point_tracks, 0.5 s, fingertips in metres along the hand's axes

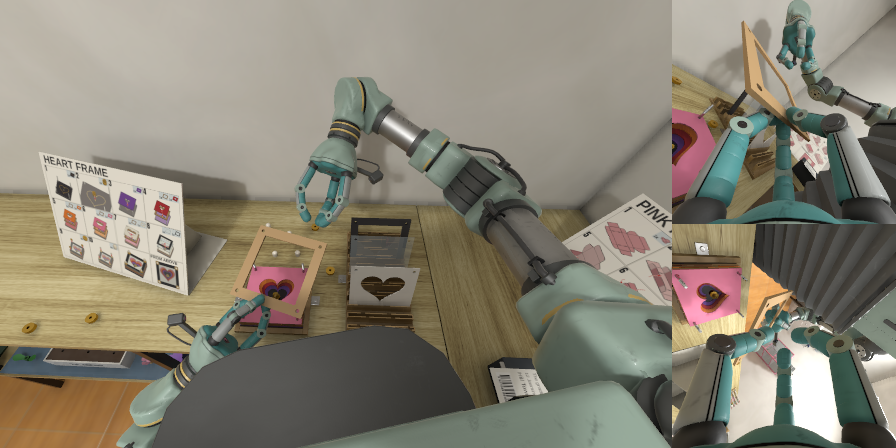R -36 -12 512, -31 95 -3, -19 -10 -98, 23, tips 0 -22 146, 16 9 146, -16 9 147. L -144 149 518, 67 -72 18, -13 -36 -93, 0, tips 0 11 146, 4 -4 145, -6 -4 145. Base. Camera 669, 0 -64 -76
0: (335.9, 156.8, 0.516)
1: (319.0, 218.0, 0.533)
2: (313.1, 215.3, 0.491)
3 thumb: (0.000, -0.022, 0.146)
4 index: (0.016, 0.009, 0.146)
5 middle: (-0.016, 0.009, 0.147)
10: (211.9, 351.7, 0.496)
11: (257.4, 300.7, 0.508)
12: (261.5, 301.7, 0.527)
13 thumb: (0.000, 0.011, 0.146)
14 index: (0.004, -0.004, 0.145)
15 middle: (-0.006, -0.004, 0.145)
base: (0.000, 0.000, 0.000)

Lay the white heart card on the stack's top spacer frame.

0: (364.4, 169.6, 0.480)
1: (353.7, 228.3, 0.540)
2: (351.7, 235.8, 0.500)
3 thumb: (0.000, -0.019, 0.147)
5 middle: (-0.017, 0.009, 0.147)
10: (217.1, 360.9, 0.516)
11: (256.1, 304.3, 0.549)
12: (261.8, 309.8, 0.586)
13 thumb: (0.000, -0.012, 0.132)
14 index: (-0.021, 0.013, 0.122)
15 middle: (0.020, 0.011, 0.123)
